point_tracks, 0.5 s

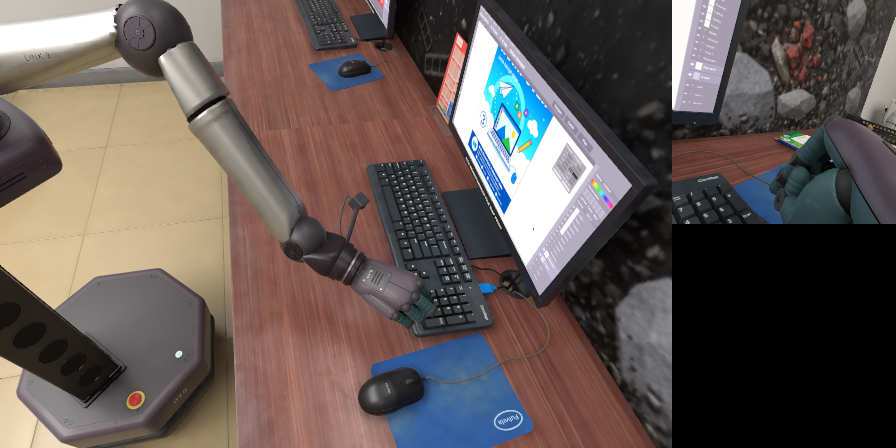R 154 134 633, 66 52 55, 56 14 -81, 0, tips 21 44 80, 17 46 124, 6 43 74, -10 40 66, -22 39 60. Camera 659, 5 -62 -78
0: (385.2, 271.2, 0.567)
1: (423.0, 301.5, 0.641)
2: (432.1, 305.3, 0.624)
3: (0.021, 0.044, 0.080)
4: (0.017, 0.046, 0.124)
5: (0.006, 0.043, 0.074)
6: (-0.010, 0.040, 0.066)
7: (-0.022, 0.039, 0.060)

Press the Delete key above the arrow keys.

0: (407.0, 225.9, 0.643)
1: (436.9, 252.6, 0.724)
2: (446.0, 254.2, 0.709)
4: (0.017, 0.048, 0.124)
5: (0.006, 0.043, 0.075)
7: (-0.022, 0.038, 0.060)
